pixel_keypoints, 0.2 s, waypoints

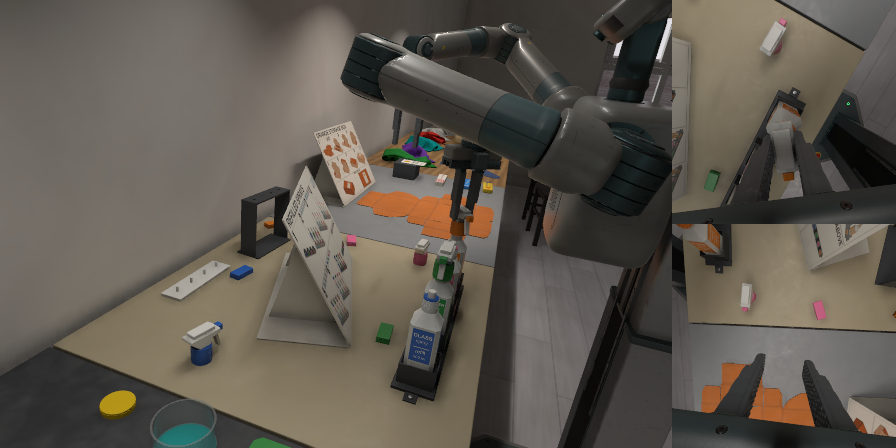R 205 -243 1346, -9 93 35, -89 -23 40, 51. L 305 -24 1107, -9 93 36, 96 -1 26, 27. Base. Camera 563, 9 -93 -36

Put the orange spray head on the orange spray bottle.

R574314500 L633413500631488489616483511 B500500500
